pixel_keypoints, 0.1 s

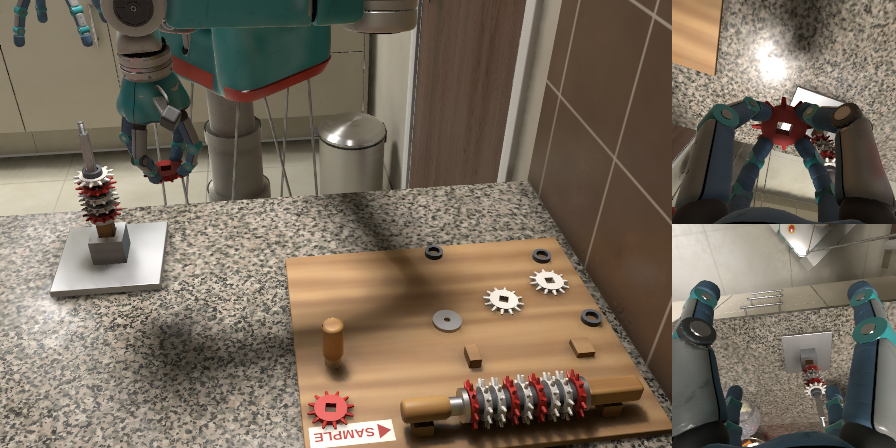R -431 -311 1089, 0 81 59, 71 42 -57, 126, tips 0 -73 123, 72 0 123, 0 72 123, -72 0 123. L -217 -75 876, 1 80 59, -32 57 -76, 34, tips 0 23 123, 23 0 123, 0 -24 123, -24 0 123. Base. Camera 1568, 0 -81 -59

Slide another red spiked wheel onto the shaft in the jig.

R210113500207189500252224500 L280242514290385520306364506t500485493i480501491m500520490r520501491 B500500500
